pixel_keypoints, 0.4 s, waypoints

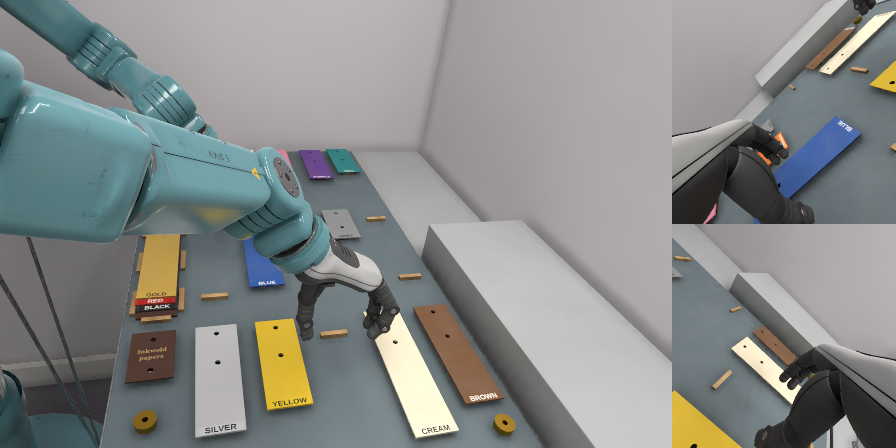R 5 124 577, -10 85 52, 97 -5 26, 64, tips 15 7 125, 21 87 126, 4 87 125. L -165 -4 809, -11 84 53, -96 4 -26, 65, tips 15 -7 125, 21 -86 126, 4 -88 125. Base. Camera 512, 10 -85 -52

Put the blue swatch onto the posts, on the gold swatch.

R514530500467656499537646501t500500500i500500500m500499500 L424408521396504519449500520t500500500i500500500m500501500
